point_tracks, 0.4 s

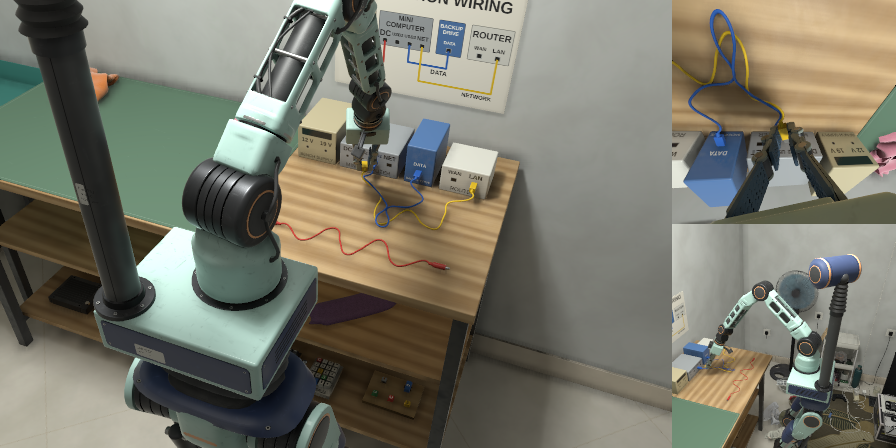R 70 -150 1527, 0 44 90, -100 -1 1, 14. Base. Camera 917, 2 -78 -62
0: (365.9, 133.5, 1.420)
1: (370.8, 161.7, 1.527)
2: (356.9, 161.5, 1.527)
base: (0.000, 0.000, 0.000)

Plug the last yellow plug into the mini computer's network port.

0: (373.3, 136.7, 1.437)
1: (380.7, 165.6, 1.540)
2: (372.8, 164.3, 1.545)
